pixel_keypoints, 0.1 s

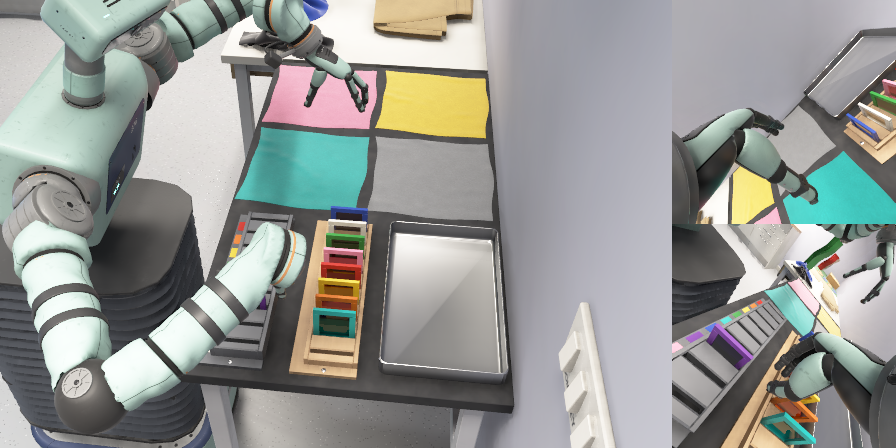R -85 99 1137, -1 71 70, 11 -69 71, 16, tips 12 25 105, 18 54 106, 3 54 105. L -2 -220 1290, 0 72 70, -99 -8 8, 81, tips 13 10 103, 18 -89 104, 3 -90 105. Base. Camera 973, 0 -72 -70

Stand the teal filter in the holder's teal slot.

R467521492468611494472588491t500500500i500500500m500500500 L498233500 B500500500
